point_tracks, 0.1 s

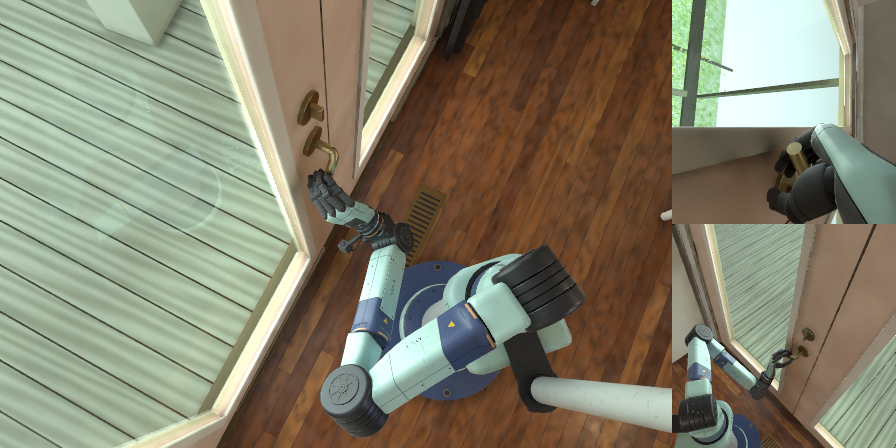R -36 -96 1072, -50 -86 -9, -44 34 -83, 20, tips 16 28 124, 21 62 125, 4 63 125, -13 84 122, -27 87 110. Camera 1897, -1 -25 -97
0: (346.3, 226.7, 1.082)
1: (321.8, 174.1, 1.089)
2: (312.9, 179.1, 1.056)
3: (0.016, 0.028, 0.124)
4: (0.021, 0.062, 0.125)
5: (0.004, 0.063, 0.125)
6: (-0.013, 0.084, 0.122)
7: (-0.027, 0.087, 0.110)

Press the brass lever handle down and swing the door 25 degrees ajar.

0: (348.3, 226.3, 1.086)
1: (323.3, 174.1, 1.090)
2: (315.4, 178.7, 1.061)
4: (0.021, 0.054, 0.122)
5: (0.004, 0.064, 0.125)
6: (-0.013, 0.084, 0.121)
